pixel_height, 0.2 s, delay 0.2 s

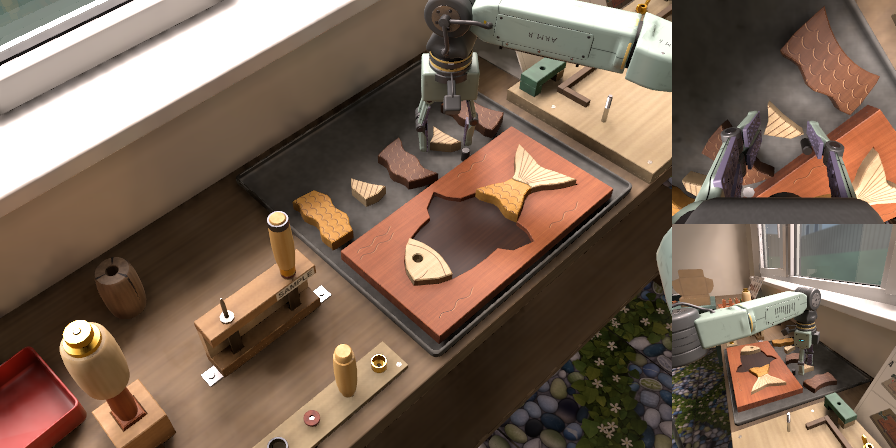R 124 843 894, 0 100 0, 100 0 -5, 59. Base. Camera 876, -5 76 65, 100 7 0

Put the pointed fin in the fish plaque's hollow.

R445134033500500500486 B500500500
